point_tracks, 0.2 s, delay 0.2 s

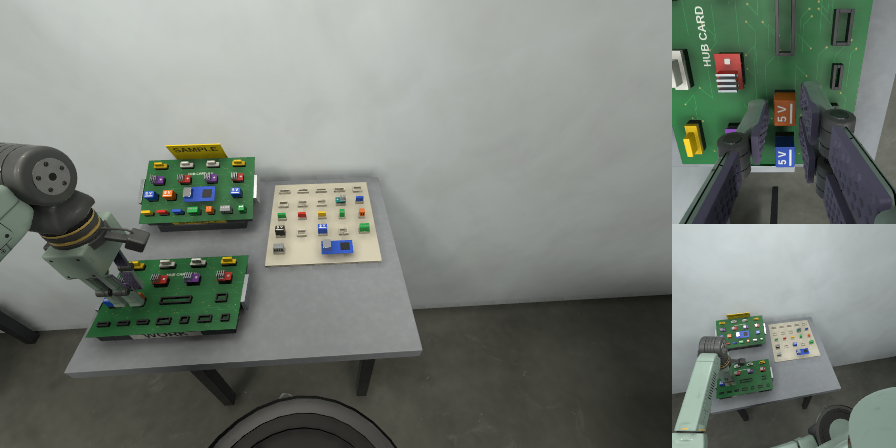R -355 114 523, 0 70 72, 6 72 -69, 22. Base. Camera 529, 0 -69 -72
0: (88.2, 244.1, 0.436)
1: (133.8, 278.7, 0.537)
2: (123.7, 299.9, 0.508)
base: (0.000, 0.000, 0.000)

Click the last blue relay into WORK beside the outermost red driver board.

0: (140.2, 219.7, 0.454)
1: (174.9, 257.7, 0.555)
2: (167.4, 277.1, 0.526)
